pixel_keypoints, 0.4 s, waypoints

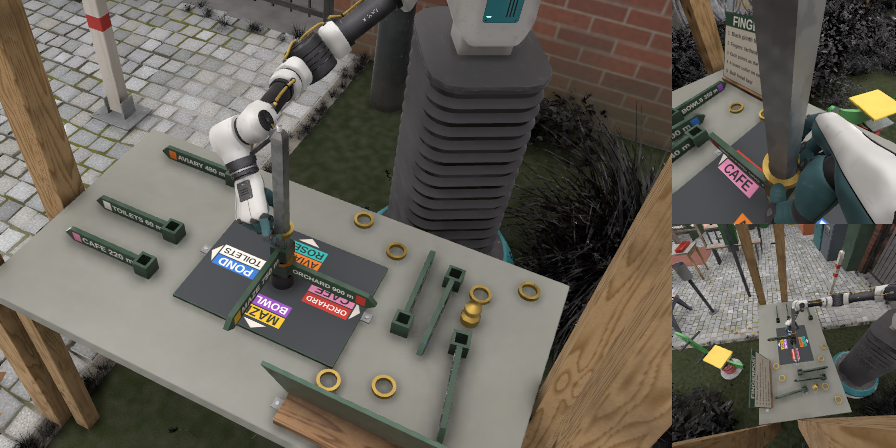R -112 14 1366, 53 62 58, -11 72 -68, 28, tips 16 18 107, 16 76 107, 6 45 62, -10 43 56, -22 41 51. Base. Camera 1187, 4 -68 -73

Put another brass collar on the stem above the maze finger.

R413475523448519518446536526t501510497i502489497m500499501r500499500l500500500 B500500500
